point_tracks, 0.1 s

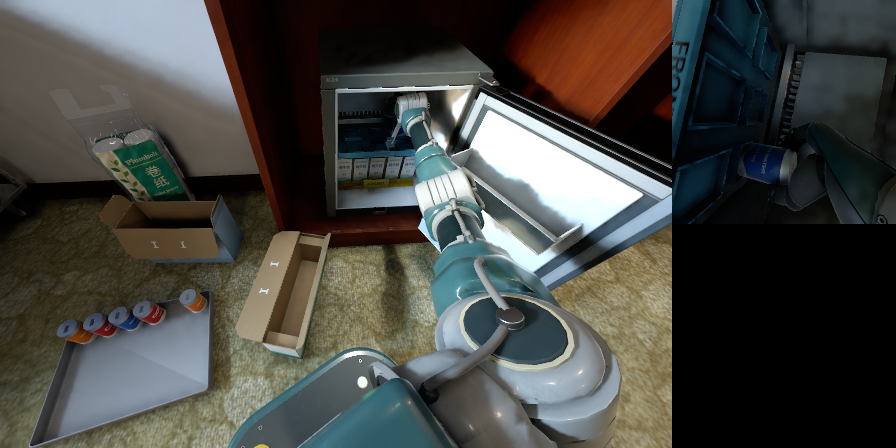R 235 -382 857, 57 -12 81, -71 -56 42, 46, tips 15 16 125, 24 79 126, 6 76 125, -10 43 56, -22 42 51. Base. Head -32 52. Camera 829, 0 -61 -79
0: (387.5, 107.0, 0.760)
1: (408.6, 119.7, 0.843)
2: (393.3, 112.8, 0.871)
3: (0.015, 0.016, 0.125)
4: (0.024, 0.079, 0.126)
5: (0.006, 0.076, 0.125)
6: (-0.010, 0.043, 0.056)
7: (-0.022, 0.042, 0.051)
base: (0.000, 0.000, 0.000)
head: (-0.558, 0.907)

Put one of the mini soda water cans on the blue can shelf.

0: (387.9, 107.3, 0.759)
1: (409.1, 120.0, 0.842)
2: (393.5, 113.0, 0.871)
3: (0.015, 0.015, 0.125)
4: (0.024, 0.080, 0.126)
5: (0.006, 0.077, 0.125)
6: (-0.011, 0.043, 0.056)
7: (-0.021, 0.041, 0.052)
head: (-0.556, 0.906)
